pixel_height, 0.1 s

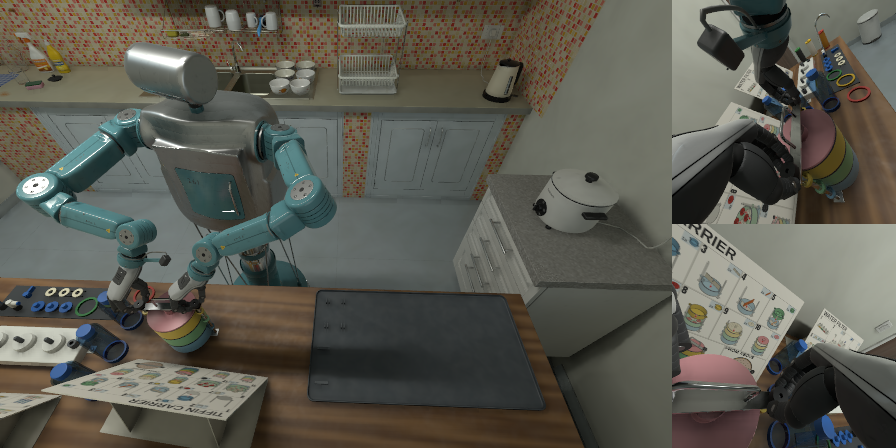R -562 781 405, -1 100 0, -58 0 -82, 19, tips 16 30 124, 21 64 125, 4 65 125. L -405 781 409, 0 100 0, 85 0 52, 19, tips 15 -30 124, 22 -65 125, 4 -64 125. Base. Camera 991, 0 74 67, 100 0 0

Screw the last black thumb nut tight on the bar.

R138302211500498500486t500503499i500498498m499498499 L193301210500499500486t500497499i499502500m499501500 B500500500
